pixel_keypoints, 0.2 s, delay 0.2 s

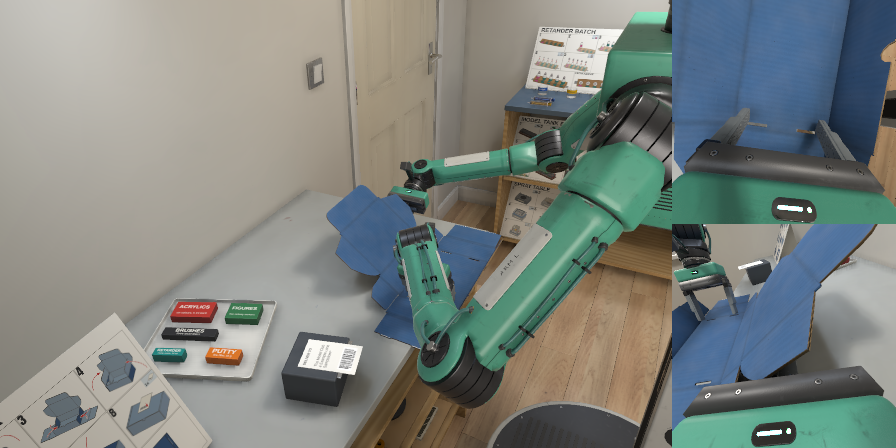R 166 -2 1475, -49 72 -50, -84 -23 49, 0. L 226 166 1252, 27 60 75, 85 23 -48, 98. Base. Camera 1649, -7 -85 -52

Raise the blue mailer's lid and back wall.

R575454498561499498554496498 L569602440604650445553624450 B500500500
